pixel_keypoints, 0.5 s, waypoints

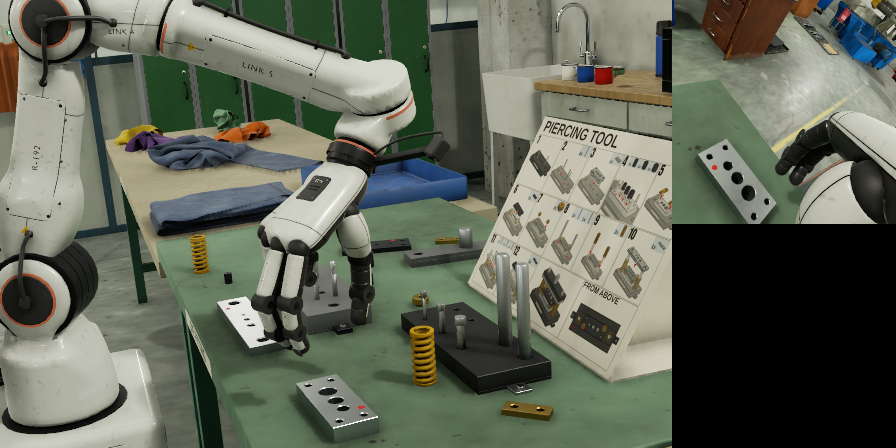R -11 122 1068, 9 96 25, -76 23 -61, 80, tips 21 16 177, 34 117 178, 9 117 178, -14 57 94, -30 55 85. Base. Camera 469, -9 -97 -24

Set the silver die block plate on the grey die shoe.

R487575453533708440457734466t500500500i500500500m500500500r500500500l500501500 B500500500
